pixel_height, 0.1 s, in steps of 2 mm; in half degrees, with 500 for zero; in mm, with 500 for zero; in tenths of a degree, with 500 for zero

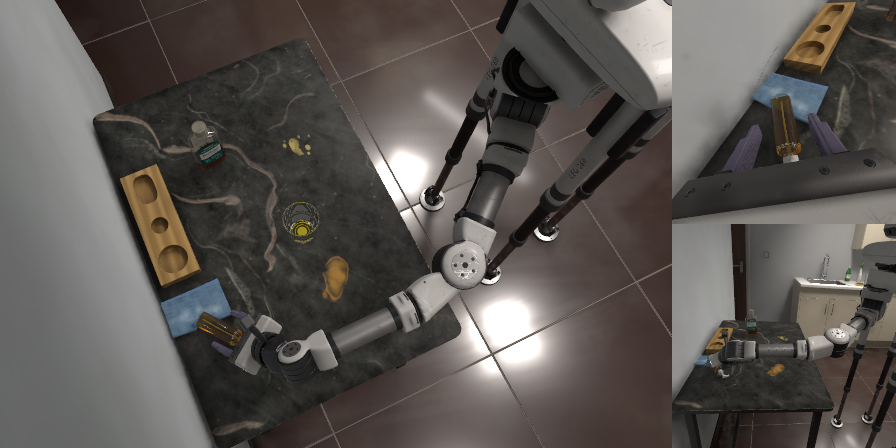R -209 1294 223, -70 61 37, 47 0 89, 65. Base. Camera 2102, 2 94 34, 100 -2 0

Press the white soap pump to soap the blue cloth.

R228332391500499500500
